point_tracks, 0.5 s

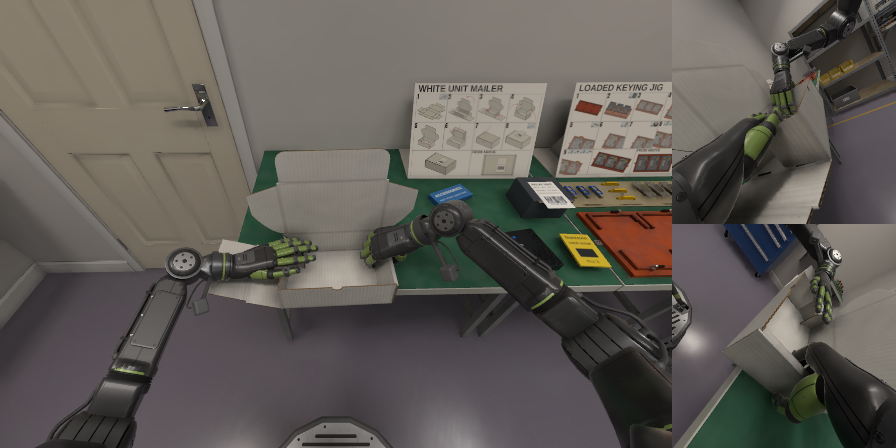R 116 98 680, -1 48 88, -100 4 -3, 26, tips 15 30 123, 21 71 125, 4 71 124, -12 69 122, -27 71 109. L -120 136 656, 52 52 68, -79 59 16, 27, tips 50 -105 74, 26 -141 101, 4 -153 101, -18 -145 97, -39 -123 85. Base. Head 0 47. Camera 585, 0 -68 -73
0: (390.1, 242.4, 0.575)
1: (390.2, 261.6, 0.681)
2: (372.0, 262.4, 0.679)
3: (0.015, 0.030, 0.123)
4: (0.021, 0.071, 0.125)
5: (0.004, 0.071, 0.124)
6: (-0.012, 0.069, 0.122)
7: (-0.027, 0.071, 0.109)
10: (249.4, 257.7, 0.574)
11: (278.3, 284.2, 0.659)
12: (293.0, 273.5, 0.652)
13: (0.050, -0.105, 0.074)
14: (0.026, -0.141, 0.101)
15: (0.004, -0.153, 0.101)
16: (-0.018, -0.145, 0.097)
17: (-0.039, -0.123, 0.085)
base: (0.000, 0.000, 0.000)
head: (-0.001, 0.819)

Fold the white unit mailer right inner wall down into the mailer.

0: (391.5, 240.4, 0.578)
1: (386.9, 261.6, 0.682)
2: (377.9, 262.0, 0.681)
3: (0.016, 0.038, 0.121)
4: (0.021, 0.064, 0.124)
5: (0.004, 0.067, 0.124)
6: (-0.012, 0.065, 0.122)
7: (-0.027, 0.067, 0.109)
10: (251.3, 260.2, 0.584)
11: (278.5, 288.0, 0.666)
12: (293.6, 277.1, 0.660)
13: (0.051, -0.104, 0.075)
14: (0.026, -0.143, 0.097)
15: (0.004, -0.154, 0.101)
16: (-0.018, -0.145, 0.098)
17: (-0.041, -0.114, 0.094)
